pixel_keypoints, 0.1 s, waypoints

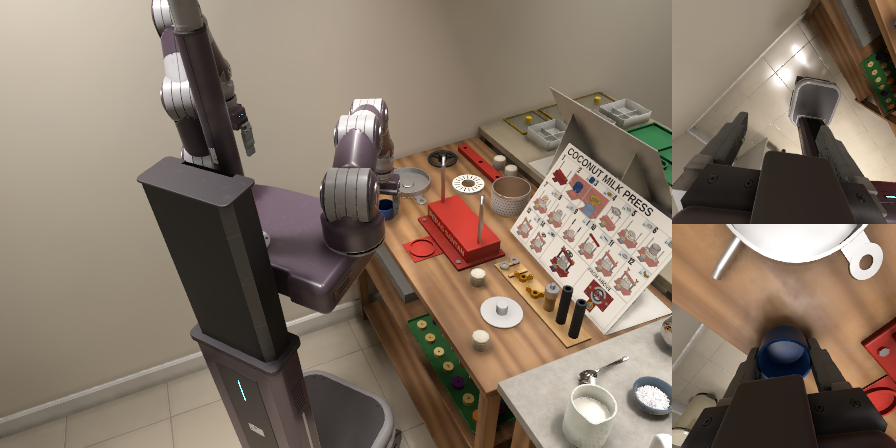R 155 -49 1702, 11 77 63, 95 10 -28, 63. L -282 -217 1510, 11 77 63, 85 26 -47, 94. Base. Camera 1831, -11 -77 -63

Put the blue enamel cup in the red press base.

R546429500538474498557476501 L390327500416390501385378500
